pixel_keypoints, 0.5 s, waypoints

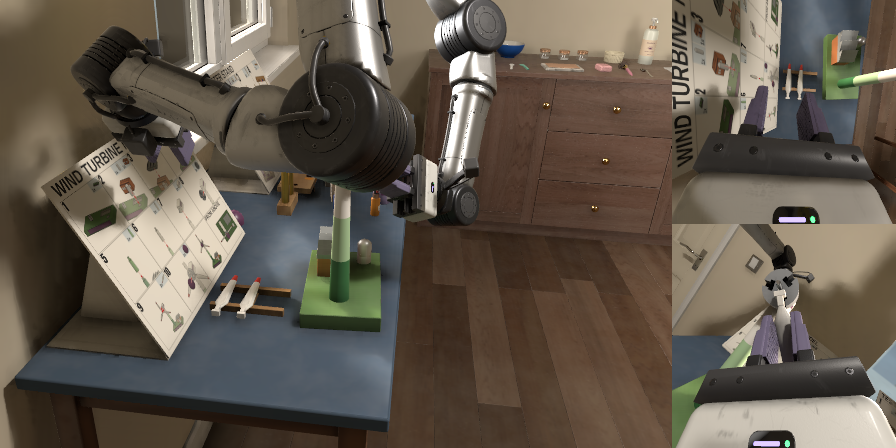R 76 -77 980, -73 -26 -63, 7 -95 32, 19. L -236 -107 880, 13 43 90, 97 11 -19, 38. Base. Camera 581, 3 -90 -43

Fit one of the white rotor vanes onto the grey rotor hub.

R591457501542437502544412499 L299308500
